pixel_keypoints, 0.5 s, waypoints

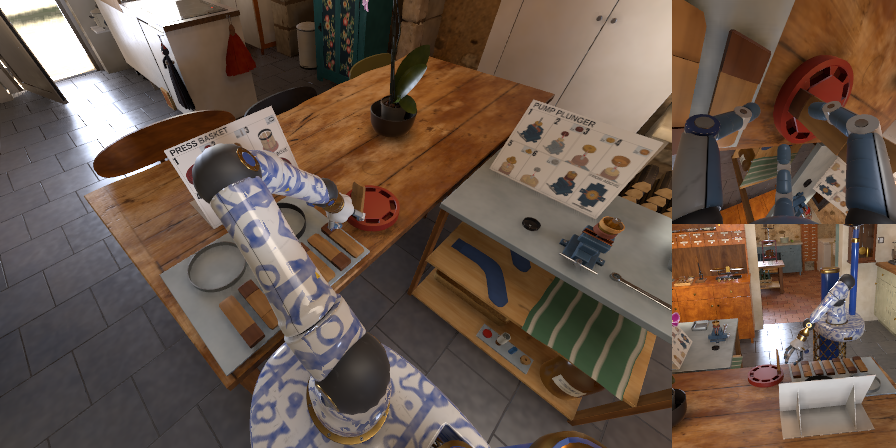R 38 -26 961, 28 21 94, 66 -75 -3, 63, tips 0 -39 147, 34 20 147, -34 20 147. Base. Camera 1585, 0 -65 -76

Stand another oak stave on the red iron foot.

R516480483495501475521492498t500500500i500500500m500501500 B500500500
